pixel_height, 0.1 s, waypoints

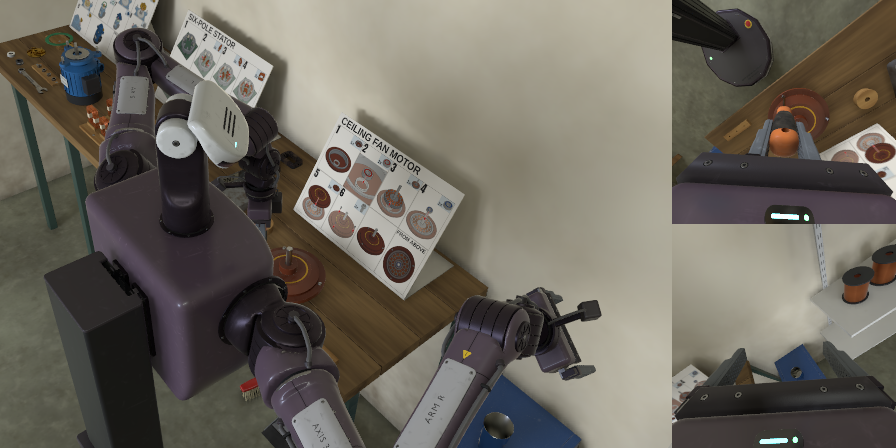R 448 840 703, 68 57 46, 32 33 -89, 110. L -73 1057 1118, 4 100 0, -2 0 100, 31. Base. Camera 1266, 6 67 74, 100 -9 0

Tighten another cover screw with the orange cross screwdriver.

R569334426500500500500 L261235207500470500490 B500499500
